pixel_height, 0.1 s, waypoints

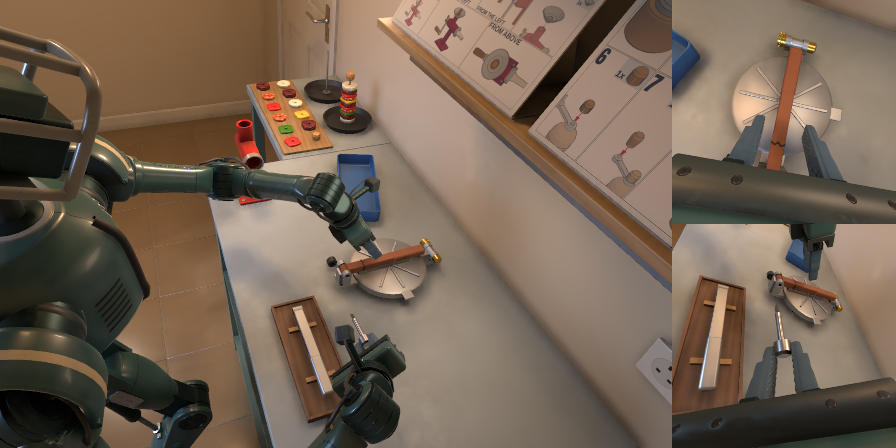R 90 710 481, 7 52 85, 75 -59 30, 19. L 113 730 754, 51 84 20, 38 -1 -93, 46. Base. Camera 841, 3 66 75, 100 -5 0

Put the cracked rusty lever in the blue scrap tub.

R366344131500500499482 L372247097500501500490 B500501500
